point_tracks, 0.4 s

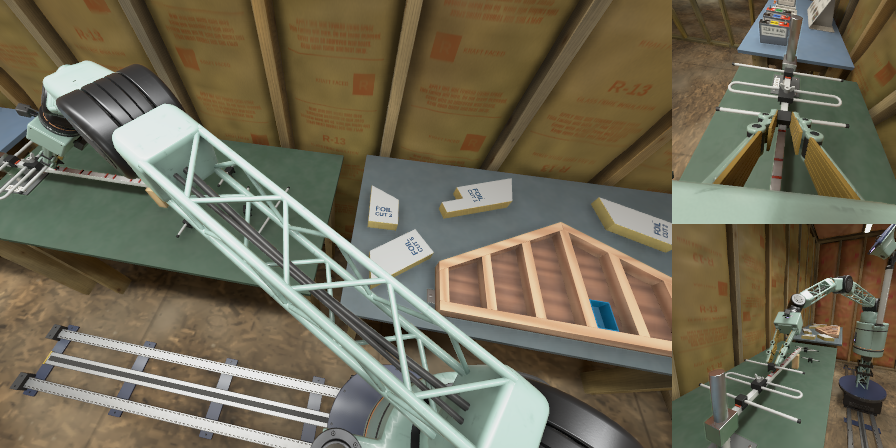R -885 -208 890, -73 25 63, 18 -83 54, 27. Base. Camera 799, 0 -55 -84
0: (57.0, 139.8, 0.814)
1: (47.3, 161.8, 0.877)
2: (57.9, 151.3, 0.902)
base: (0.000, 0.000, 0.000)

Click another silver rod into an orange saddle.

0: (61.0, 143.0, 0.825)
1: (53.4, 161.1, 0.894)
2: (57.9, 156.6, 0.905)
